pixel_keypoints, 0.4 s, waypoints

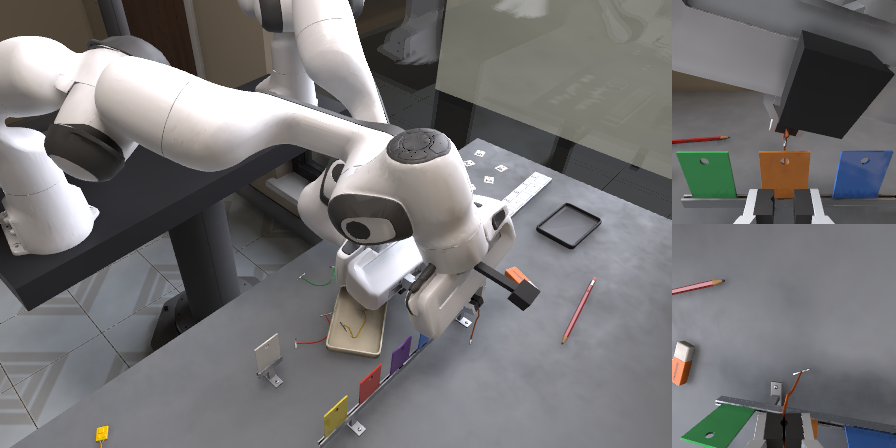R 199 112 731, 39 72 58, -67 65 -36, 1. L 151 93 786, 71 48 -52, -71 46 -54, 12. Camera 1458, 0 -76 -65

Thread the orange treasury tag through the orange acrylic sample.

R615528500639608499632620501 L538530500
